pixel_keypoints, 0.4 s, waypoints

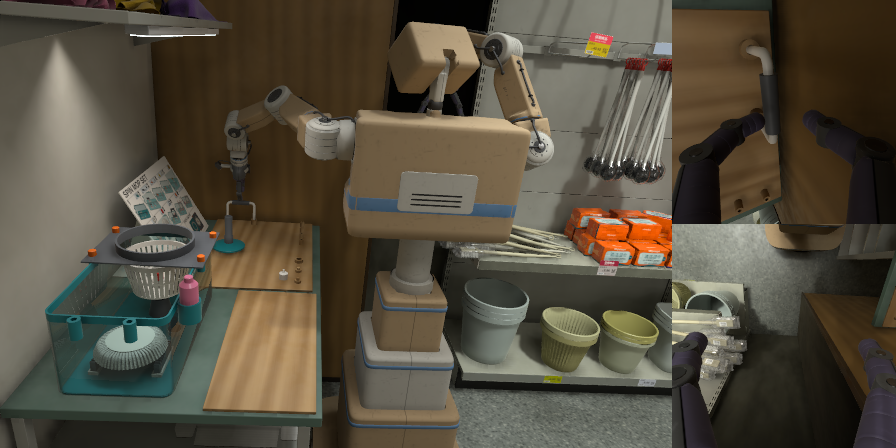R 349 -355 1618, -7 93 36, -100 -5 -8, 126, tips 0 -74 146, 0 74 147. L -355 -117 1804, -9 70 71, -2 -71 70, 32, tips 0 24 146, 0 -24 147. Base. Camera 711, 7 -93 -37

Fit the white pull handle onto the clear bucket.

R607287500 L402429507405460504403470509i500500500 B500500500
